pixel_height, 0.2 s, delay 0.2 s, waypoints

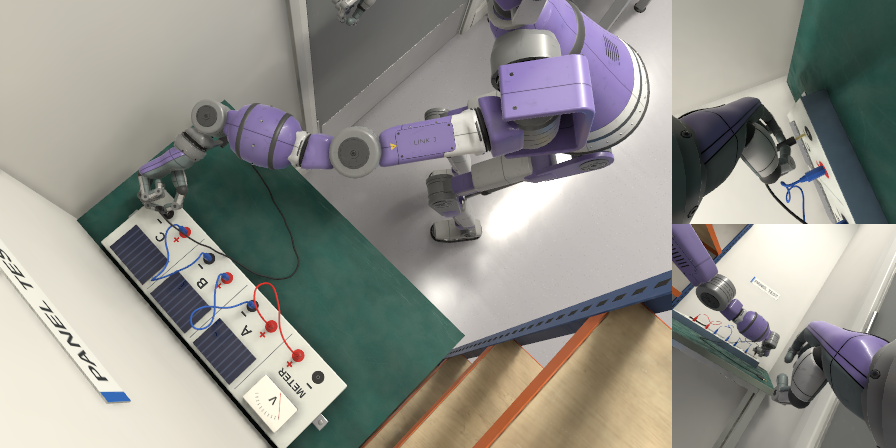R 6 1031 778, -56 57 -60, -39 -82 -42, 11, tips 18 29 106, 18 66 108, 6 44 74, -10 40 66. L -364 1042 340, -8 36 -93, 99 -7 -11, 0, tips 20 -35 106, 19 -56 108, 7 -45 63, -10 -43 56. Base. Camera 1123, -1 96 29, 100 1 0

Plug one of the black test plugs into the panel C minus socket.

R342023092500500500501t501500501i500501500m500500499r500500500 L162213067500500499501t501489494i502510494m500500500r500502501 B500500500
